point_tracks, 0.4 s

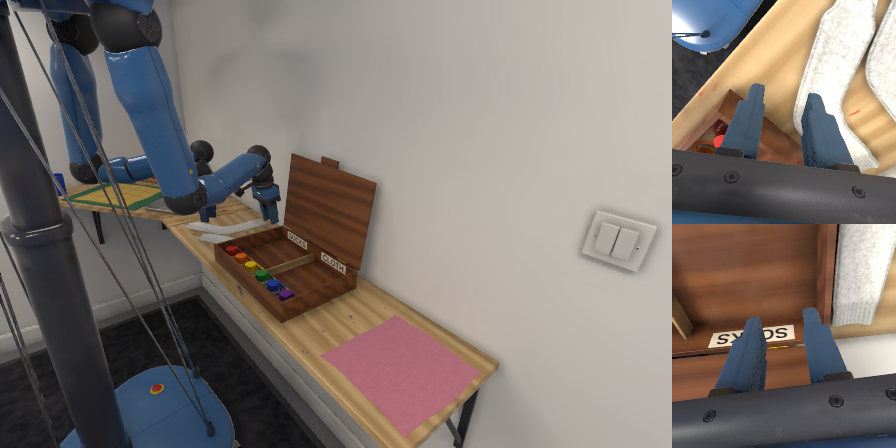R -226 -20 1251, 8 85 51, -70 -32 64, 34. L -441 -27 1247, -4 91 41, 24 -38 89, 34. Base. Camera 627, 5 -91 -40
0: (263.4, 185.8, 1.189)
1: (274.4, 219.6, 1.233)
2: (265.3, 214.8, 1.268)
10: (203.8, 182.0, 1.198)
11: (211.7, 212.5, 1.271)
12: (203.0, 218.2, 1.222)
base: (0.000, 0.000, 0.000)

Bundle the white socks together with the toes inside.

0: (263.8, 185.9, 1.188)
1: (274.7, 219.7, 1.233)
2: (265.6, 215.0, 1.267)
10: (204.1, 182.1, 1.197)
11: (211.9, 212.6, 1.270)
12: (203.2, 218.3, 1.222)
base: (0.024, 0.083, -0.049)
